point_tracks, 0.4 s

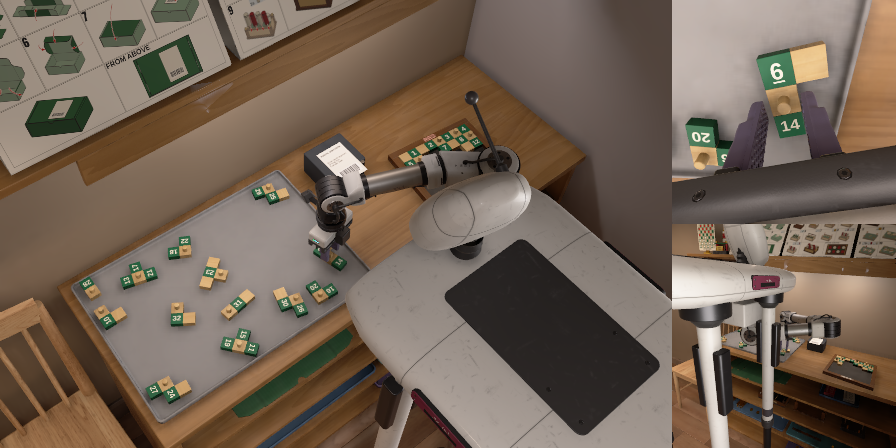R -14 64 1846, -2 58 81, 59 -65 48, 30. Base. Camera 1593, 3 -57 -82
0: (330.0, 220.7, 1.748)
1: (322.8, 256.8, 1.834)
2: (335.3, 242.9, 1.858)
base: (0.000, 0.000, 0.000)

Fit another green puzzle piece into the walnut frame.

0: (330.0, 223.1, 1.754)
1: (322.7, 258.9, 1.840)
2: (335.2, 245.0, 1.864)
